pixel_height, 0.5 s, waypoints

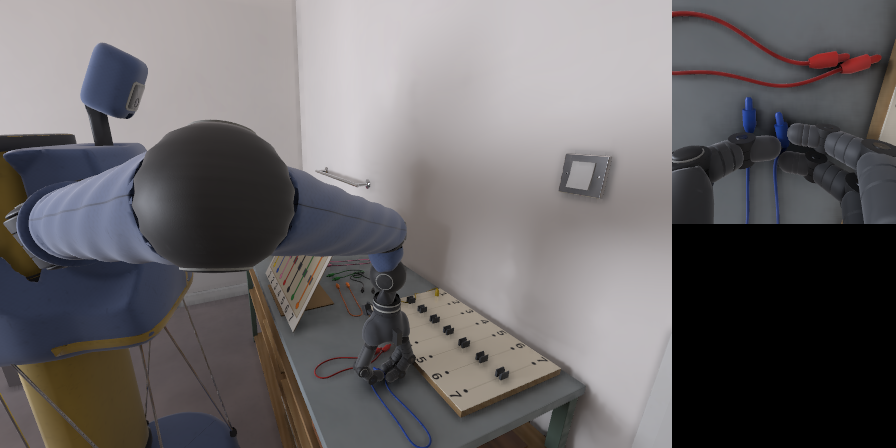R 106 558 600, 0 100 0, 90 -1 44, 1, tips 0 -15 158, 15 12 160, -15 5 159. Base. Camera 566, 0 29 96, 100 1 0

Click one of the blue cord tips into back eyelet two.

R384363043500500500499t500501500i500498499m500499500 B500500500
